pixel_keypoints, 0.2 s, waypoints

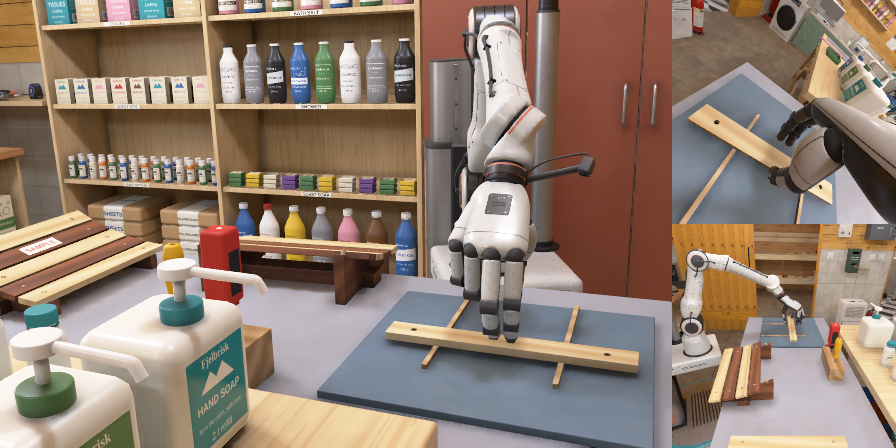R 248 136 1034, 4 96 27, -39 27 -88, 53, tips 22 29 177, 33 103 178, 9 103 178, -14 57 94, -30 55 84. Base. Camera 483, -4 -96 -26

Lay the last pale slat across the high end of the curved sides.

R671520500673623502663653498t500500500m500499500r500500500l500500500 B500500500
